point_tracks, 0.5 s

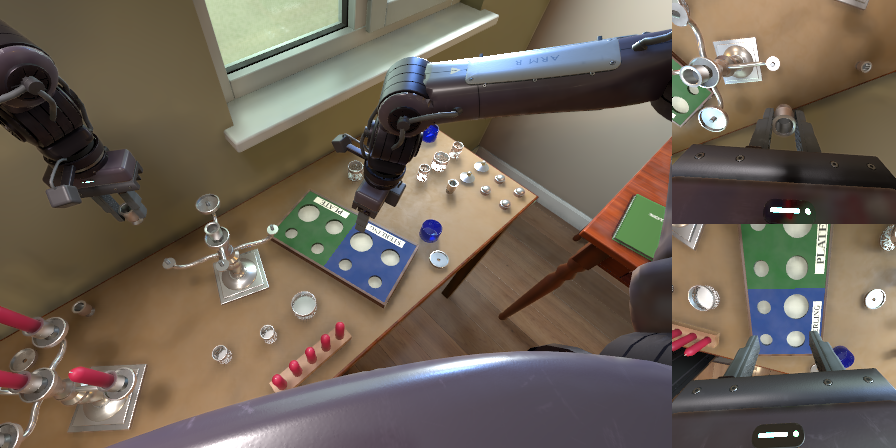R 67 -22 646, -9 51 86, 48 -73 48, 62. L -367 -22 561, 0 56 83, -98 16 -11, 25. Base. Camera 1499, 0 -55 -83
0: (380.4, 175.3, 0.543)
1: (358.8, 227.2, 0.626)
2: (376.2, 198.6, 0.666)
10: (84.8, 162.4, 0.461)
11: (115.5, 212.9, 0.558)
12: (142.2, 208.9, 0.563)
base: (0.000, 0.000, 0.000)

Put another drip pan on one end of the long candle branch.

0: (440.1, 201.1, 0.601)
1: (416.3, 247.1, 0.682)
2: (429.1, 219.6, 0.722)
10: (166.1, 129.8, 0.498)
11: (184.6, 184.0, 0.593)
12: (202.9, 177.1, 0.603)
